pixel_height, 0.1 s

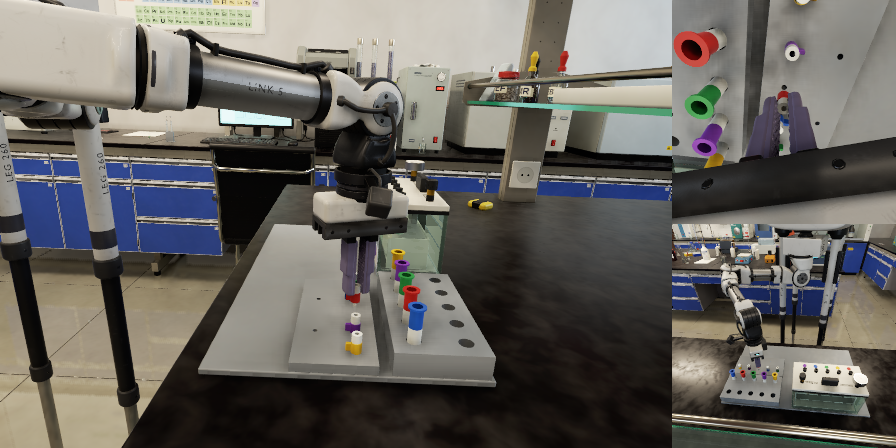R 36 235 497, 0 100 0, -93 0 -37, 10. Base. Camera 302, 1 30 95, 100 -4 0

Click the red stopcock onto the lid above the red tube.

R359247110500500500490 B500500500
